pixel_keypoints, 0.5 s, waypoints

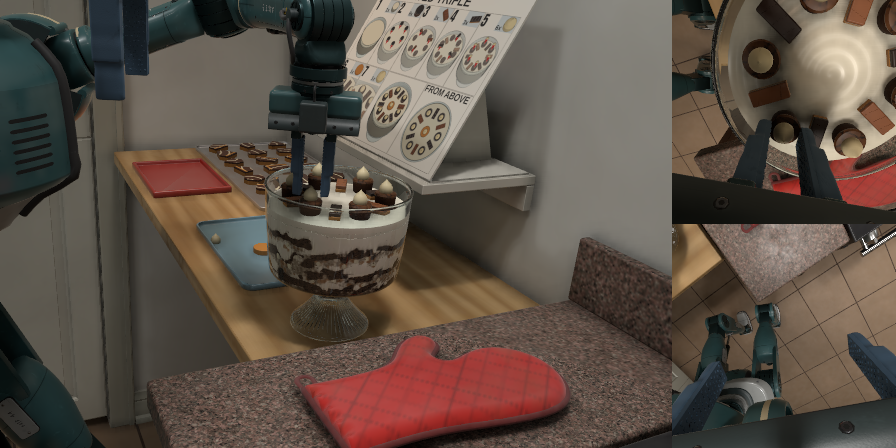R -177 -127 574, -7 93 35, 10 36 -93, 110. L -31 -50 880, -7 94 35, 99 9 -4, 24. Camera 487, 7 -94 -35

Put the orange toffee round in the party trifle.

R283094500 L470242525493385522438377526
